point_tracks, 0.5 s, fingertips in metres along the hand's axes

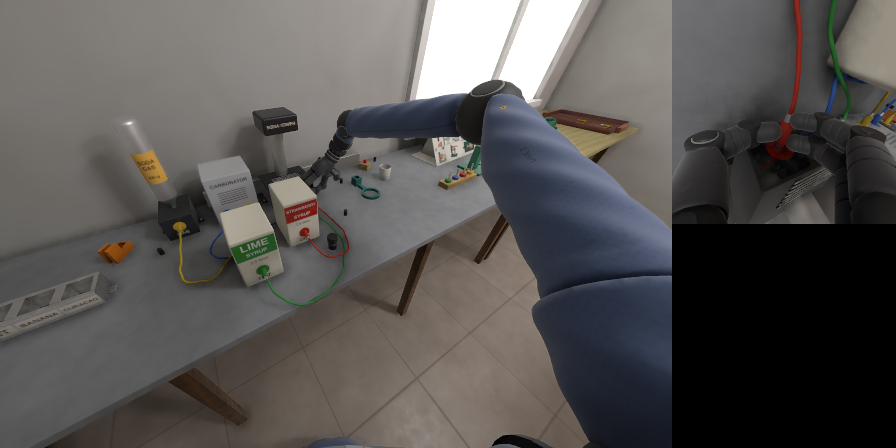R -122 -135 974, -56 71 42, -56 4 -82, 7, tips 0 -14 159, 15 16 160, -15 14 161. Base. Head -5 40. Camera 567, 0 -76 -65
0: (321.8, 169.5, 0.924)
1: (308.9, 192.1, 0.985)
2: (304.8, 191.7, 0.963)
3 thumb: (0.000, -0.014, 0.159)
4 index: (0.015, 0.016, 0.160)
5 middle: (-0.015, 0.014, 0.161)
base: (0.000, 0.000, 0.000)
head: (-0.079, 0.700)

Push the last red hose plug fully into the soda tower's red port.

0: (320.3, 168.8, 0.922)
1: (307.6, 191.3, 0.984)
2: (304.2, 190.8, 0.968)
3 thumb: (0.000, 0.001, 0.148)
4 index: (0.015, 0.001, 0.153)
5 middle: (-0.015, -0.003, 0.152)
base: (0.001, 0.000, 0.001)
